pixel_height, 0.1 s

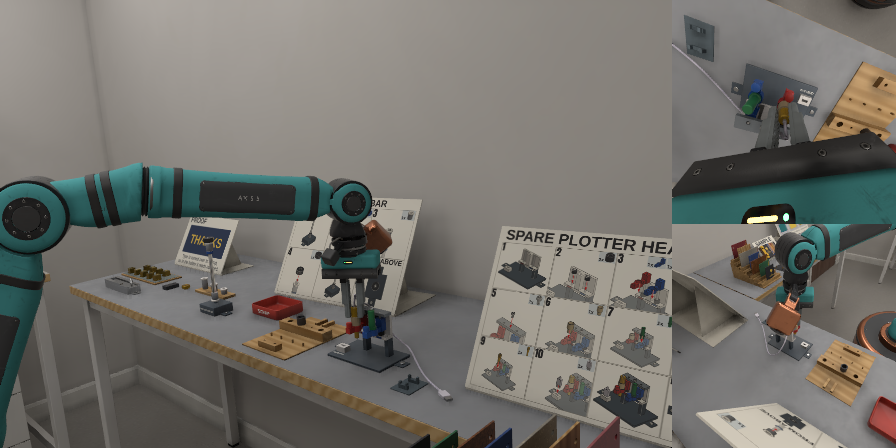R 7 388 1142, 0 100 0, -97 0 24, 14. Camera 491, -1 18 98, 100 8 0

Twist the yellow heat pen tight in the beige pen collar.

R354310102500504500491
